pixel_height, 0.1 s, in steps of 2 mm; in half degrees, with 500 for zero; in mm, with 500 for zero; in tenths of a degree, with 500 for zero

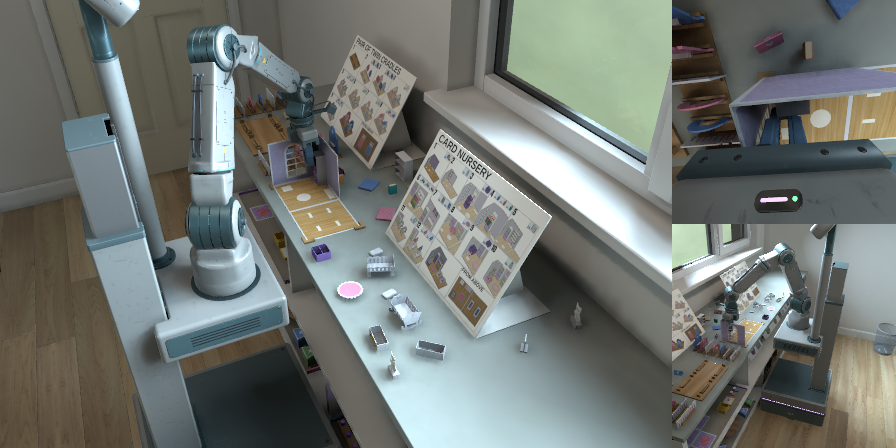R -125 914 1638, 7 100 3, 35 0 -94, 9. Base. Camera 1710, -3 57 82, 100 5 0

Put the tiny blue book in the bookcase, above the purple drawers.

R308159398500500500515 B500500500
